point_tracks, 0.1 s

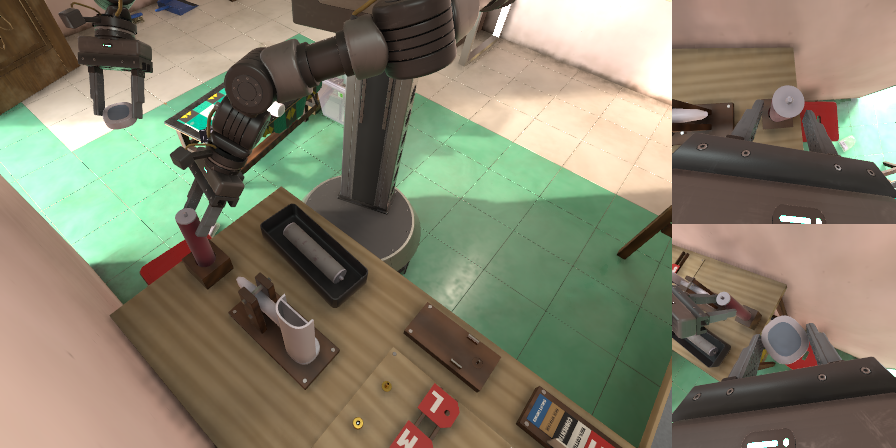R -403 -210 712, -7 98 20, -100 -8 3, 61. L -258 -10 711, -51 76 42, -55 -65 52, 56. Base. Camera 736, 2 -59 -81
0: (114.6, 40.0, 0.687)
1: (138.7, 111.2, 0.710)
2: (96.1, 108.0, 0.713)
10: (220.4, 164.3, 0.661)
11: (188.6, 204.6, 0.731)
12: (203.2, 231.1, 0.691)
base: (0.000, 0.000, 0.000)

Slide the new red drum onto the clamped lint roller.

0: (114.6, 40.0, 0.687)
1: (135.8, 110.9, 0.710)
2: (98.9, 108.2, 0.713)
10: (216.7, 171.2, 0.667)
11: (186.1, 210.6, 0.737)
12: (200.4, 237.1, 0.698)
